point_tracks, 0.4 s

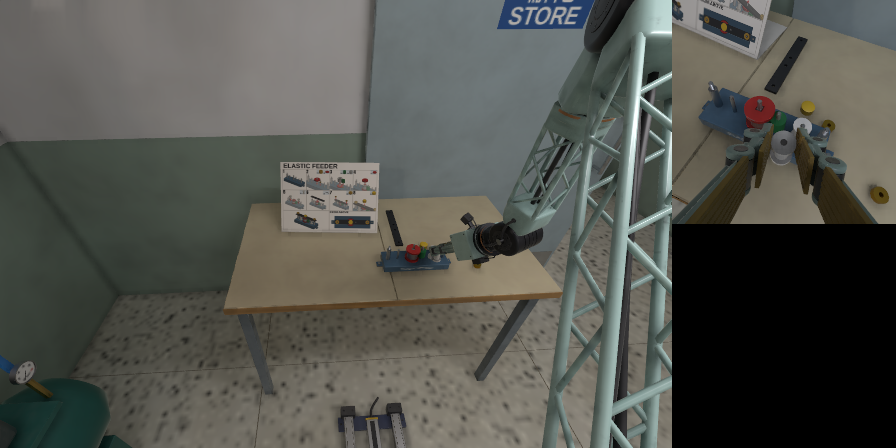R 362 88 1057, -21 18 96, 94 -22 25, 30. Camera 1670, 0 -78 -63
0: (459.6, 244.2, 0.942)
1: (432.6, 249.9, 1.051)
2: (444.8, 246.5, 1.063)

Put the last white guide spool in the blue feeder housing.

0: (456.0, 231.4, 0.950)
1: (425.2, 242.2, 1.043)
2: (433.0, 236.5, 1.065)
